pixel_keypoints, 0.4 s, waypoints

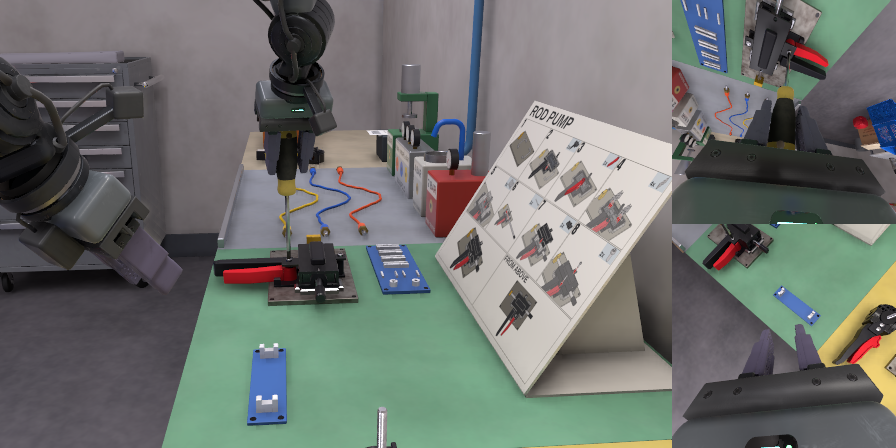R -172 42 583, 37 57 73, 82 17 -55, 32. L -70 -89 908, -14 70 70, -96 8 -27, 35. Base. Camera 388, 0 -95 -31

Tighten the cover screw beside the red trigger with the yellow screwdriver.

R225448500 L454300499434406505466405497 B500500500
